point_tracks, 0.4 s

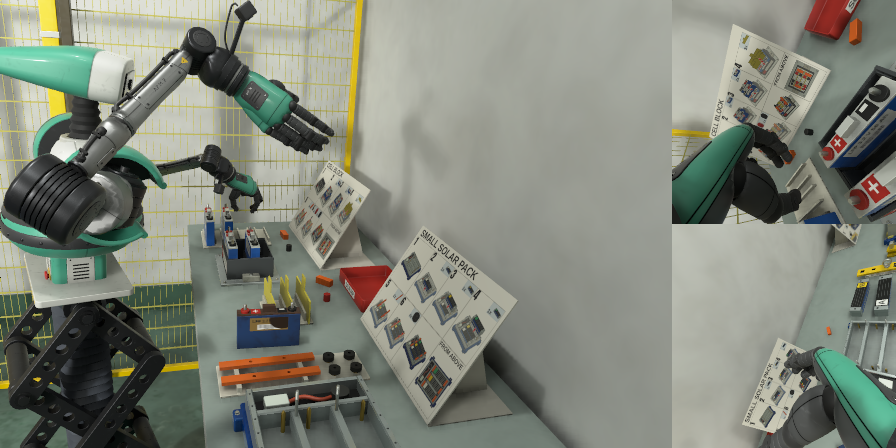R -48 -196 958, 60 15 78, 53 66 -53, 96, tips 15 -12 123, 21 106 124, 4 106 125, -13 107 122, -28 104 102. L -293 -51 1688, -18 67 72, -97 2 -26, 35, tips 15 -22 124, 24 -71 126, 7 -72 126, -10 -40 62, -22 -40 56. Base. Camera 700, 7 -94 -33
0: (261.4, 92.4, 0.864)
1: (292.9, 97.9, 0.989)
2: (325.2, 133.2, 0.927)
3: (0.015, -0.012, 0.123)
4: (0.021, 0.106, 0.124)
5: (0.004, 0.106, 0.125)
6: (-0.013, 0.107, 0.122)
7: (-0.028, 0.104, 0.102)
10: (245.4, 179.6, 1.601)
11: (234.7, 207.0, 1.681)
12: (252.0, 206.7, 1.695)
13: (0.015, -0.022, 0.124)
14: (0.024, -0.071, 0.126)
15: (0.007, -0.072, 0.126)
16: (-0.010, -0.040, 0.062)
17: (-0.022, -0.040, 0.056)
base: (0.000, 0.000, 0.000)

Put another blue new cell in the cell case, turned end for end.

0: (261.3, 92.4, 0.864)
1: (292.8, 97.9, 0.989)
2: (325.1, 133.2, 0.927)
10: (231.8, 165.7, 1.720)
11: (224.3, 198.4, 1.775)
12: (240.8, 197.6, 1.789)
14: (0.024, -0.072, 0.126)
16: (-0.010, -0.040, 0.065)
17: (-0.021, -0.040, 0.059)
